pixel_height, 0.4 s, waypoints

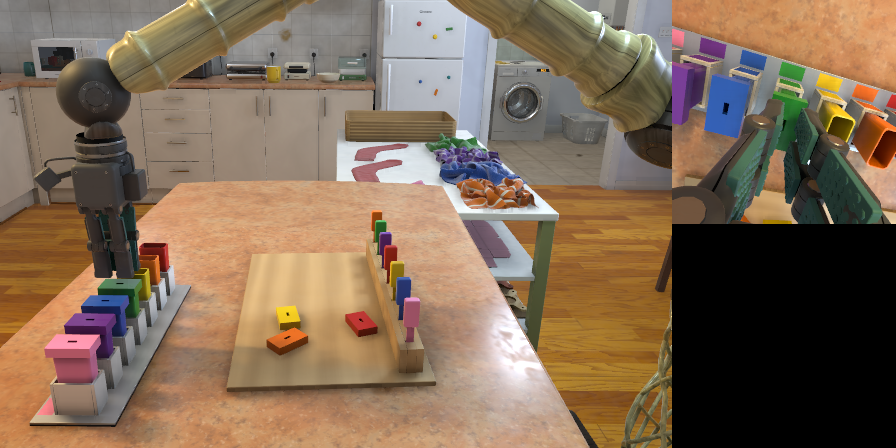R -301 326 745, 1 100 0, 2 0 100, 13. Base. Camera 454, 0 34 94, 100 -1 0

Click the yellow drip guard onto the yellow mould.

R147245149500528501535
